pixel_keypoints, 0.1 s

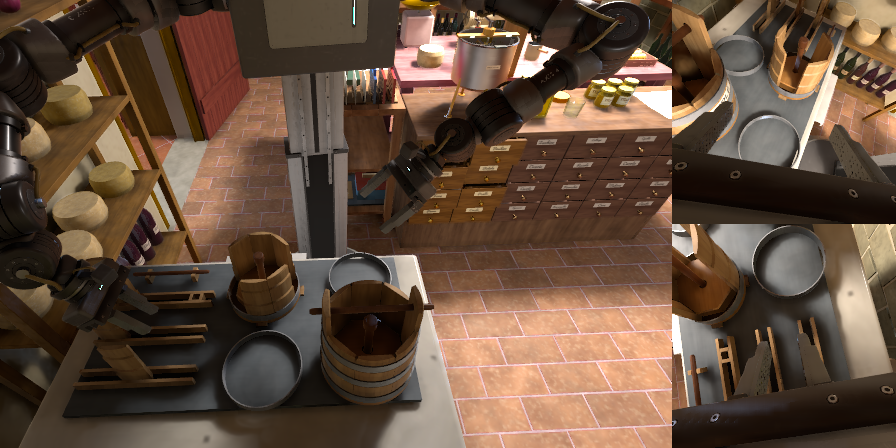R -353 175 674, 52 60 61, 4 70 -71, 31. L 84 -33 774, -72 63 29, -30 -66 69, 110. Base. Camera 774, -1 -71 -70

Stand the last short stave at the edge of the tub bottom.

R219617478289644482278683481 L582419500 B500500500
